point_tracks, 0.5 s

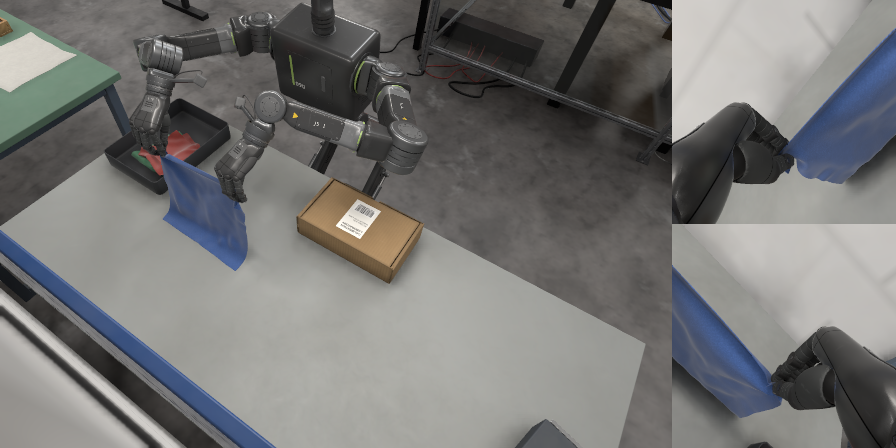R -438 -184 1124, -8 71 70, -31 65 -69, 0, tips 14 41 125, 21 51 126, 4 50 126, -13 47 122, -27 49 109. L -236 -72 1051, -5 75 66, 74 -42 53, 0, tips 15 -46 123, 19 -54 126, 2 -47 125, -13 -47 121, -28 -49 109. Base. Camera 1883, 3 -59 -80
0: (150.3, 107.0, 1.039)
1: (162.8, 147.3, 1.131)
2: (158.2, 151.7, 1.117)
3: (0.014, 0.041, 0.125)
4: (0.021, 0.051, 0.126)
5: (0.004, 0.050, 0.126)
6: (-0.013, 0.047, 0.122)
7: (-0.027, 0.049, 0.109)
10: (228.8, 148.5, 0.971)
11: (237.9, 190.7, 1.056)
12: (230.6, 194.0, 1.046)
13: (0.015, -0.046, 0.123)
14: (0.019, -0.054, 0.126)
15: (0.002, -0.047, 0.125)
16: (-0.013, -0.047, 0.121)
17: (-0.028, -0.049, 0.109)
base: (0.000, 0.000, 0.000)

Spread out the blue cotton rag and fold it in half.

0: (164.9, 105.7, 1.075)
1: (176.1, 144.3, 1.168)
2: (171.8, 148.6, 1.155)
3: (0.020, 0.074, 0.107)
4: (0.019, 0.029, 0.116)
5: (0.005, 0.040, 0.121)
6: (-0.013, 0.048, 0.122)
10: (242.1, 145.3, 1.006)
11: (250.3, 185.9, 1.092)
12: (243.4, 189.1, 1.081)
13: (0.020, -0.074, 0.108)
14: (0.020, -0.033, 0.117)
15: (0.005, -0.038, 0.120)
16: (-0.013, -0.047, 0.122)
